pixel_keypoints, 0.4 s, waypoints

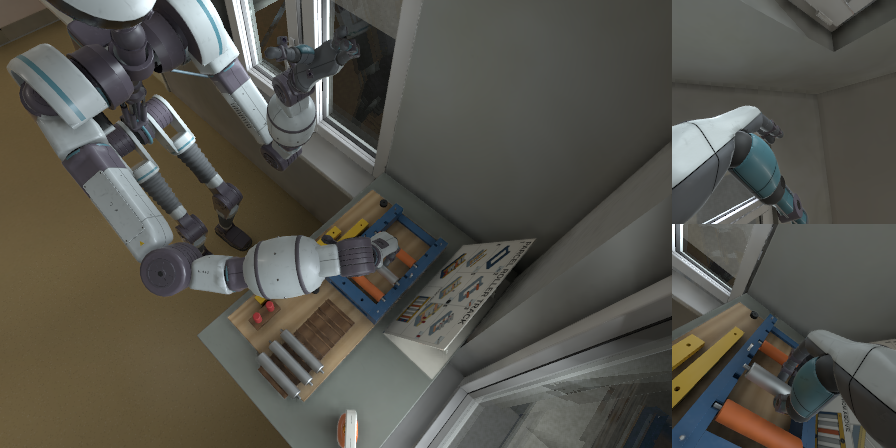R 119 112 1139, 3 54 84, 71 -61 36, 21, tips 21 37 153, 30 79 154, 6 79 154. L -53 -336 747, -25 19 -95, -96 9 27, 119, tips 21 14 152, 30 -130 154, 6 -130 154. Base. Camera 1937, 2 -49 -87

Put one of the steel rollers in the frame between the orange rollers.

R543528510537563513542552509t502519495i500487496m500494498 L488253500t500500500i500500500m500500500 B500500500
